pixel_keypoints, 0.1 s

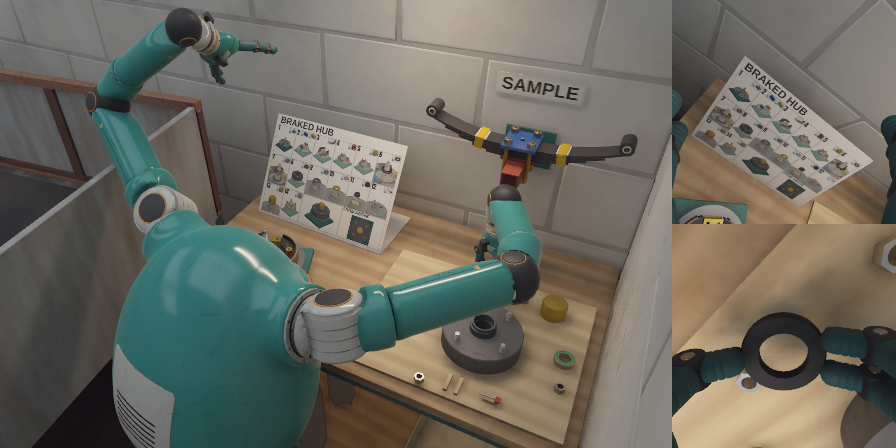R 382 134 1394, 4 79 61, 35 56 -75, 44, tips 0 -32 130, 12 29 131, -12 30 131. L -216 -381 1340, 37 4 93, 88 -33 -34, 126, tips 0 75 145, 12 -74 147, -12 -74 147. Base. Camera 1010, -4 -79 -61

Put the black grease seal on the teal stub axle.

R642512495632559491643578499t500502500i500497499m500498499 L380234500
